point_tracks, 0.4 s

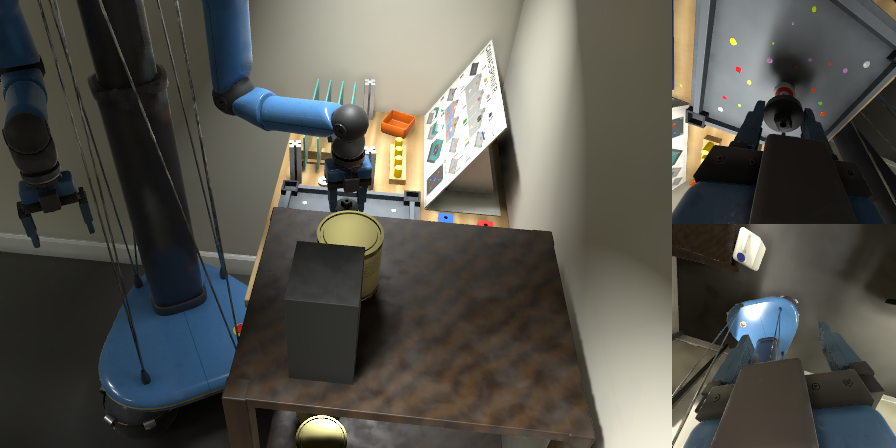R -549 17 1245, 3 81 58, -91 27 -31, 94. L 24 -41 1388, -2 72 69, -98 11 -14, 53. Base. Camera 1043, 2 -73 -69
0: (43.8, 180.7, 1.175)
1: (91.6, 223.9, 1.263)
2: (32.2, 239.1, 1.227)
10: (347.3, 162.6, 1.306)
11: (329.7, 206.6, 1.383)
12: (361.4, 203.3, 1.393)
base: (0.000, 0.000, 0.000)

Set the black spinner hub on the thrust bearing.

10: (346.8, 168.3, 1.315)
11: (331.4, 211.4, 1.394)
12: (358.7, 208.6, 1.402)
